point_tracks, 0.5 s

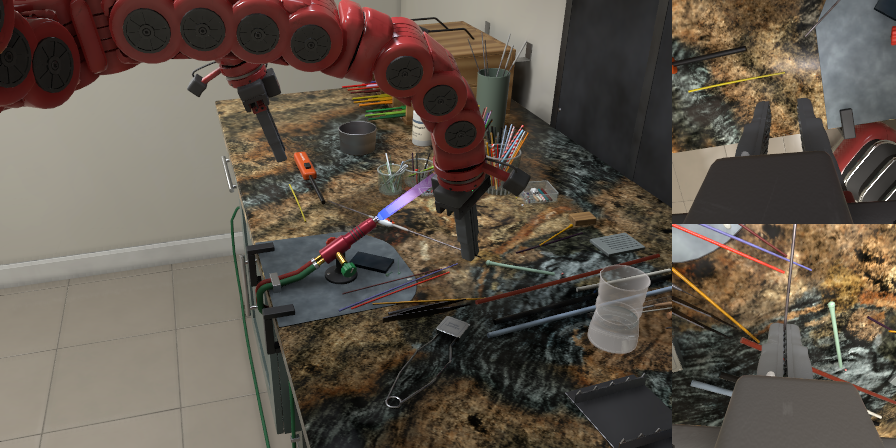R 198 38 1015, 21 74 64, 63 -60 49, 1. L -96 -125 1158, 31 77 55, 14 54 -83, 22. Camera 597, -3 -87 -48
0: (461.6, 186.1, 0.938)
1: (465.1, 253.2, 1.010)
2: (472.6, 244.4, 1.020)
10: (251.1, 86.1, 1.092)
11: (279.0, 154.7, 1.140)
12: (277.2, 143.5, 1.175)

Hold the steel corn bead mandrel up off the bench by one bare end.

0: (461.2, 185.7, 0.938)
1: (464.7, 252.7, 1.010)
2: (471.9, 244.3, 1.020)
10: (269.8, 114.5, 1.107)
11: (302.9, 180.2, 1.146)
12: (314.0, 165.1, 1.173)
